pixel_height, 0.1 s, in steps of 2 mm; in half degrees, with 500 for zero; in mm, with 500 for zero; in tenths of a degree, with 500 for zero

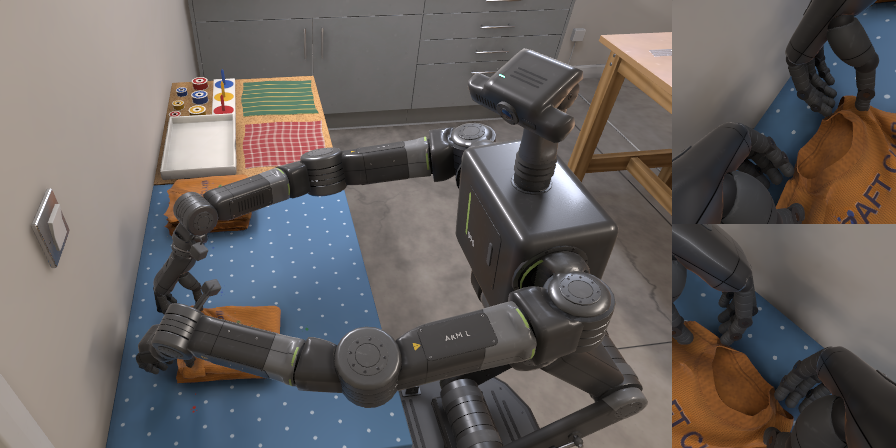R -298 876 708, 29 95 -13, -89 22 -40, 28, tips 15 26 124, 21 68 125, 4 69 125, -13 69 122, -28 71 110. L -289 874 587, 17 98 12, 89 -10 -44, 28, tips 15 -25 124, 21 -68 125, 4 -68 125, -12 -68 122, -28 -70 110. Base. Camera 1714, 1 66 75, 100 -2 0

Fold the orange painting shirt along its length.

R187309420500500500501t500500500i500500500m500500500r500500500l500500500 L179356421500500500499t500500500i500500500m500500500r500500500l500500500 B500500500
